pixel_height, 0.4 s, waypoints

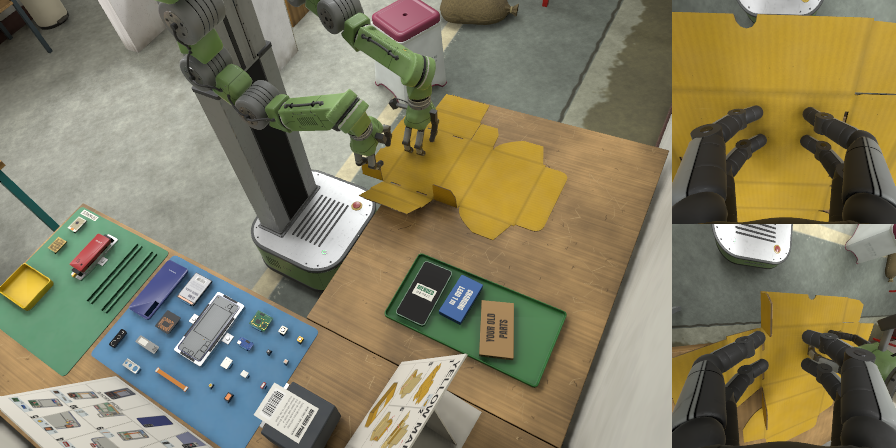R -68 1004 944, 17 92 36, 42 -40 82, 40, tips 18 -28 147, 18 28 146, -18 28 146, -18 -27 147. L 53 1107 1053, -1 100 -1, 54 1 84, 43, tips 18 28 146, 18 -31 147, -18 -28 147, -18 28 147. Base. Camera 1128, -14 80 58, 98 17 0

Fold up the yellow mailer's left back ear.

R403145086462510521501t500500500i500500500m500500500r500499500 L447120076468488516497t500500500i500502500m500500500r500501501 B500500500
